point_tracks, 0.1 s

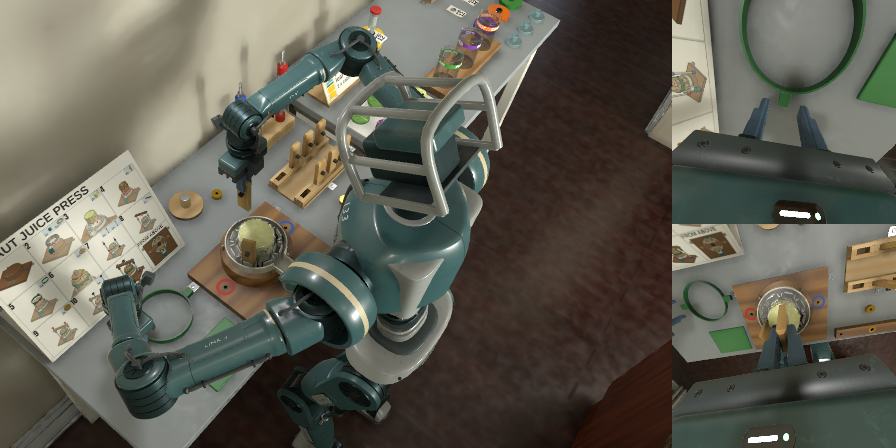R -209 -92 1381, -11 56 82, 55 -66 51, 11. L -463 253 1404, -12 55 82, 79 55 -26, 39. Base. Camera 1395, 11 -56 -82
0: (241.9, 147.9, 1.282)
1: (238.7, 186.9, 1.373)
2: (247.3, 178.4, 1.389)
10: (125.8, 310.0, 1.305)
11: (143.5, 340.4, 1.397)
12: (125.2, 325.0, 1.412)
base: (0.000, 0.000, 0.000)

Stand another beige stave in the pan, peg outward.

0: (232.1, 162.7, 1.249)
1: (228.8, 200.0, 1.343)
2: (239.2, 194.6, 1.354)
10: (125.7, 310.1, 1.305)
11: (143.4, 340.4, 1.397)
12: (125.2, 325.0, 1.412)
